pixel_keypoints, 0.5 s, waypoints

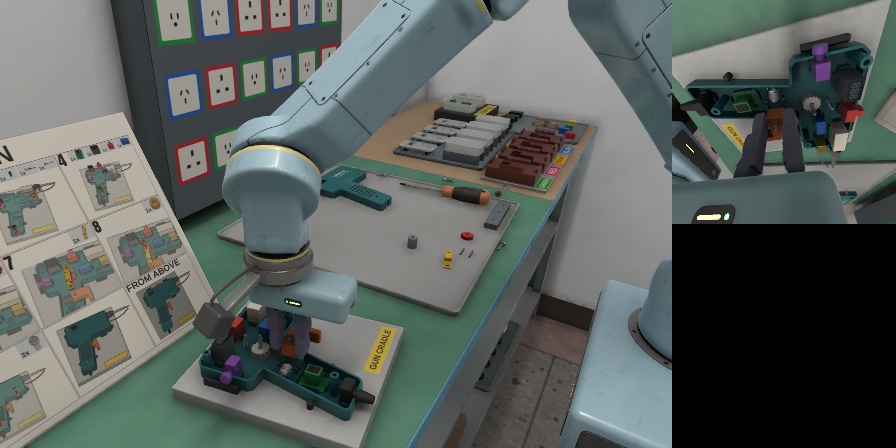R -59 124 526, -2 89 46, -94 -17 30, 18. Base. Camera 414, 1 -89 -46

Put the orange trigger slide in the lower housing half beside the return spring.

R441552514458694514432684511
